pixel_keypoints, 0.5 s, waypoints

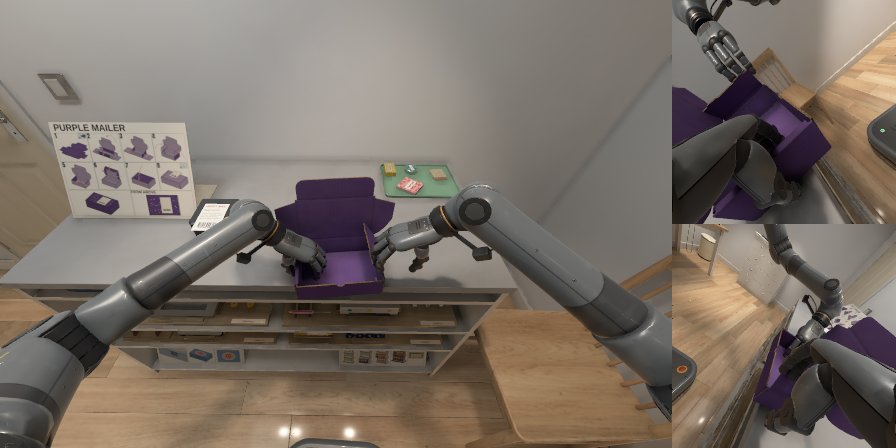R 140 95 589, -7 69 72, -99 -11 0, 56, tips 17 10 124, 27 83 125, 6 82 125, -16 83 121. L -84 131 691, 4 70 71, -100 -2 8, 43, tips 17 -17 124, 26 -77 125, 6 -76 125, -15 -77 121. Base. Camera 1451, 0 -71 -71

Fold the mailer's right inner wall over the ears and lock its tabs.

R549521565556571554527570557t500503500i500497500m500497500r500497500 L463536519455577515481580516t501500500i500503500m500490502r500500500
